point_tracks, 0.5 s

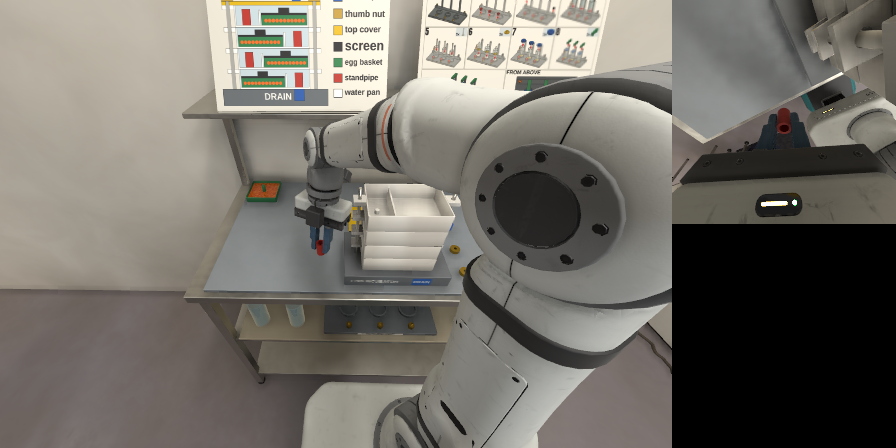R -35 48 569, -8 83 56, 90 30 -31, 18. Base. Head 1 43. Camera 572, 0 -73 -68
0: (322.5, 197.9, 0.502)
1: (312.6, 241.5, 0.574)
2: (327.2, 246.8, 0.563)
base: (0.000, 0.000, 0.000)
head: (0.025, 0.752)

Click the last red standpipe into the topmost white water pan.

0: (354.3, 150.0, 0.430)
1: (341.5, 206.9, 0.502)
2: (349.7, 210.6, 0.494)
